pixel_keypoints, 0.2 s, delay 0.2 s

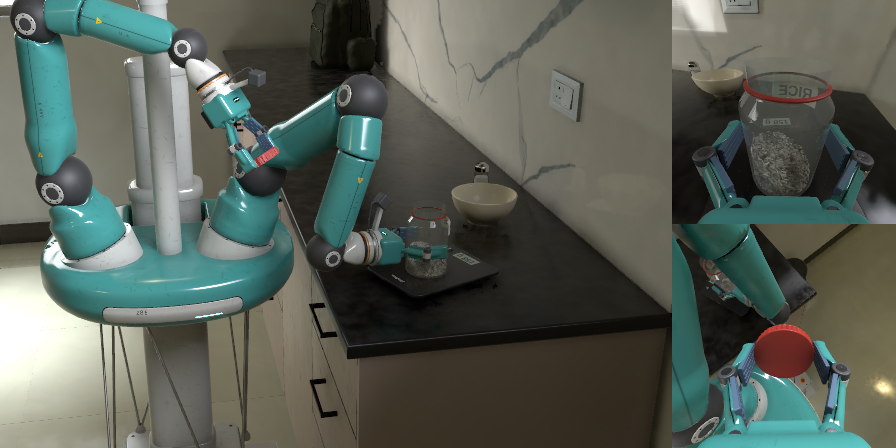R -137 -119 1639, 54 83 12, -41 39 -82, 70. L 188 35 1786, 89 -8 44, 44 33 -83, 96. Camera 770, 0 -93 -37

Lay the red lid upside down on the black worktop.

R386317479434389482406420494 L510529480580536480550506481
